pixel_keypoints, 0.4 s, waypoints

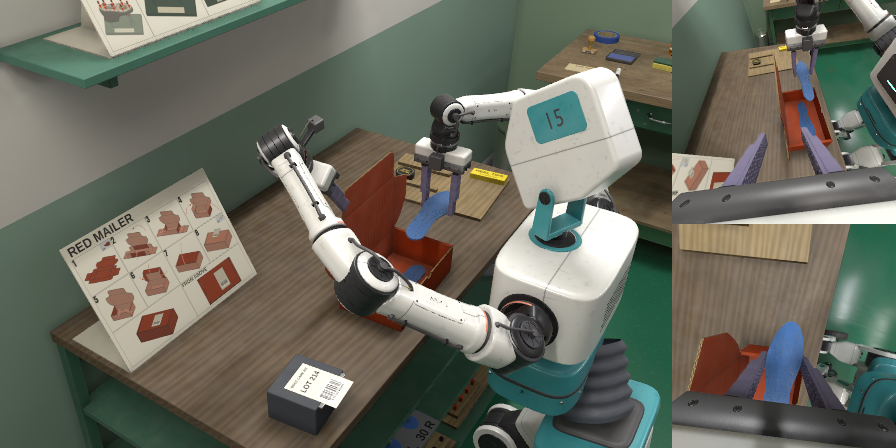R 254 -45 1783, 0 83 55, 84 29 -45, 61. L -15 -51 1505, 34 34 88, 85 29 -44, 62. Base. Camera 1106, 0 -84 -55

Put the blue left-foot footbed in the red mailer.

R584441469568499469595513471 L471428500508470500476454500 B500500500
